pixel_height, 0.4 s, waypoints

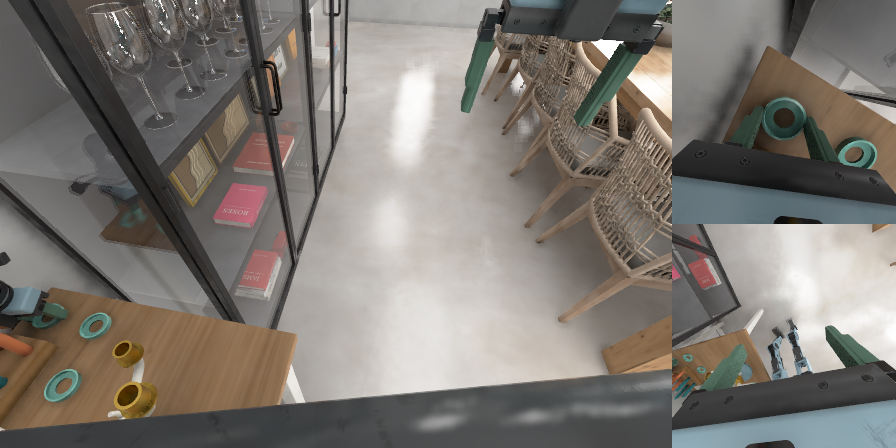R 209 165 317, 1 100 0, 97 -1 -25, 110. L -659 653 293, -3 98 19, 100 1 10, 57. Base. Camera 667, 0 75 66, 100 0 0

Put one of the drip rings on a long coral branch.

R525104502 L039311032500500500494 B500500500
